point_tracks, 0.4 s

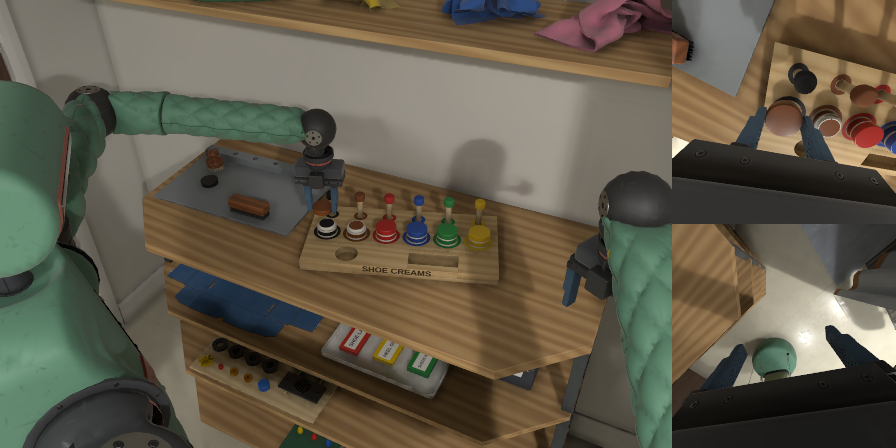R 391 142 923, 5 79 60, 54 49 -68, 110. L -33 -44 1512, 5 79 61, 98 7 -17, 48. Camera 1773, -5 -79 -61
0: (619.9, 257.5, 0.850)
1: (566.4, 294.8, 0.968)
2: (640.6, 347.3, 0.879)
10: (318.1, 162.0, 1.439)
11: (335.3, 205.6, 1.506)
12: (307.6, 203.7, 1.518)

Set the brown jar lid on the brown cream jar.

0: (620.2, 257.7, 0.851)
1: (566.6, 294.9, 0.968)
2: (640.8, 347.4, 0.879)
10: (350.8, 173.3, 1.421)
11: (365.8, 216.5, 1.489)
12: (339.9, 214.9, 1.499)
